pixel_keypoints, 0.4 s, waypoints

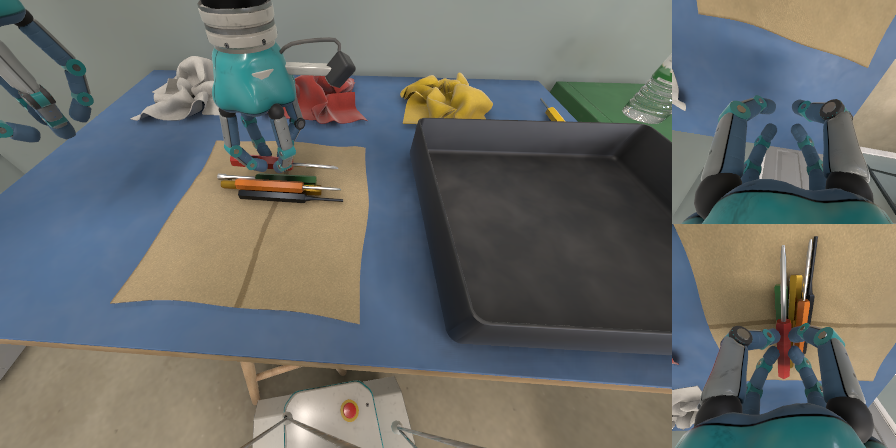R -82 -85 329, 0 63 78, -76 50 -41, 16, tips 0 -14 121, 15 0 122, 0 15 121, -16 0 121. L -284 -104 254, 0 62 79, 82 45 -36, 29, tips 0 21 123, 21 0 123, 0 -21 123, -21 0 123. Base. Head -9 52. Camera 253, 0 -62 -79

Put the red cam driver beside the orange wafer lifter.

R411246507443399496428409515t500512494i475500483m500477485r523500485 L097107500226353503207333497i500500500m500500500r500500500 B500500500
